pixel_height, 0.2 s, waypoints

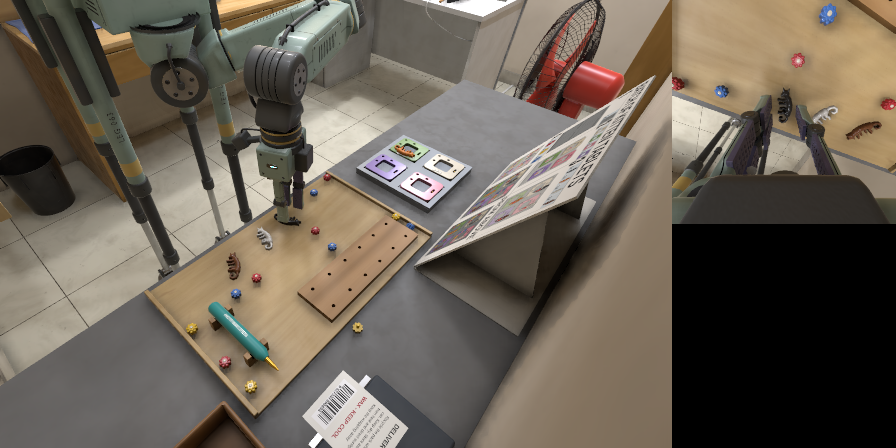R -74 472 494, 0 100 0, -30 0 -95, 31. Base. Camera 520, 2 72 69, 100 -3 0

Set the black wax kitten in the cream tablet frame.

R286207044501501500500 B500500500
